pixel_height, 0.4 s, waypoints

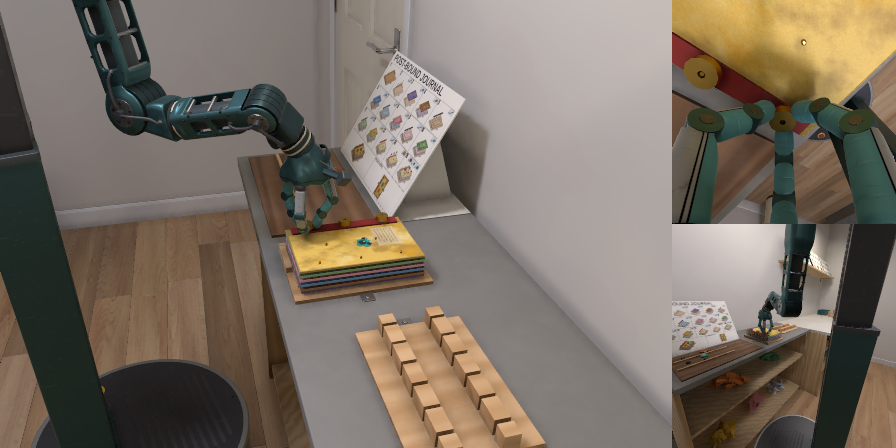R -57 555 989, -1 100 0, -94 -1 -33, 19, tips 0 -18 152, 14 8 151, -16 9 152. Base. Camera 630, 0 49 87, 100 0 0

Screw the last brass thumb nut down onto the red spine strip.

R306221077500550499506t500497500i503502500m497502501 B500500500
